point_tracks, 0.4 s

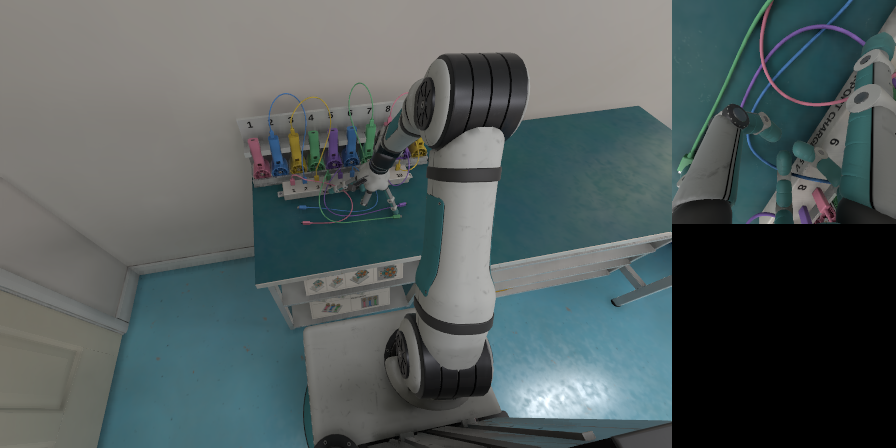R 97 -98 946, -19 46 87, 25 -83 49, 21, tips 0 -19 133, 111 -36 131, 11 15 133, -11 15 132, -112 -36 130. Base. Head -10 56. Camera 756, 0 -56 -83
0: (374.4, 172.3, 0.842)
1: (362.3, 198.9, 0.936)
2: (364.7, 189.4, 0.956)
3: (0.000, -0.019, 0.133)
4: (0.111, -0.036, 0.131)
5: (0.011, 0.015, 0.133)
6: (-0.011, 0.015, 0.132)
7: (-0.112, -0.036, 0.130)
base: (0.000, 0.000, 0.000)
head: (-0.172, 0.973)

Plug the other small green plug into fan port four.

0: (375.7, 176.4, 0.832)
1: (363.3, 202.9, 0.926)
2: (365.7, 193.2, 0.946)
4: (0.114, -0.037, 0.128)
6: (-0.011, 0.016, 0.133)
7: (-0.113, -0.036, 0.129)
